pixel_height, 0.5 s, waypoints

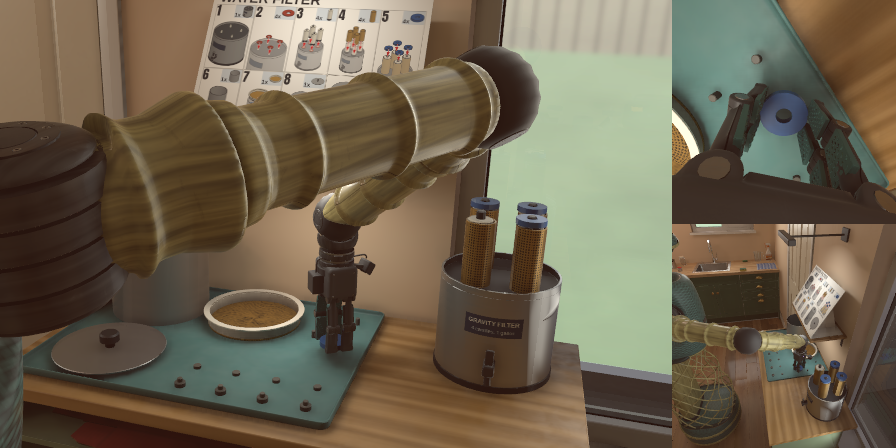R 15 583 1180, 0 100 0, 34 0 -94, 47. Base. Camera 631, 1 30 96, 100 -3 0

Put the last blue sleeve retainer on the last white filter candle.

R370337093500499500491 B500500500
